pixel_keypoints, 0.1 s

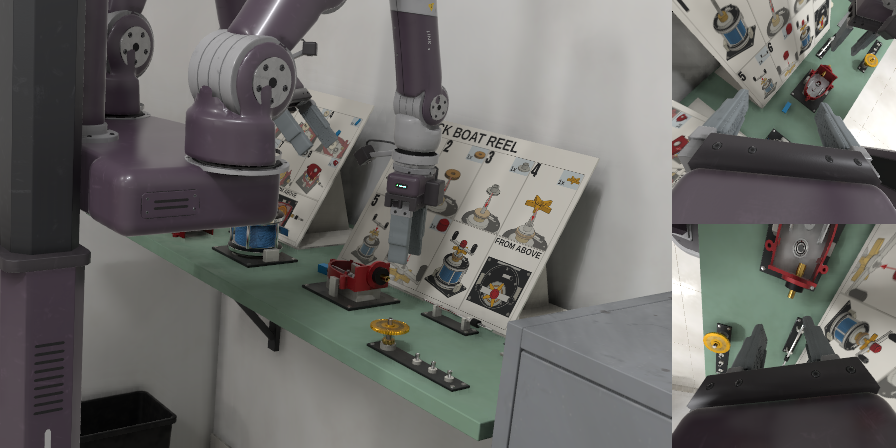R 104 40 1572, -9 97 25, 40 -19 90, 52. L -34 -140 1777, 58 81 -10, -40 18 -90, 94. Base. Camera 511, 8 -97 -24

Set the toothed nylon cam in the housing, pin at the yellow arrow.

R614442474598570472611552476 L439293500 B500500500
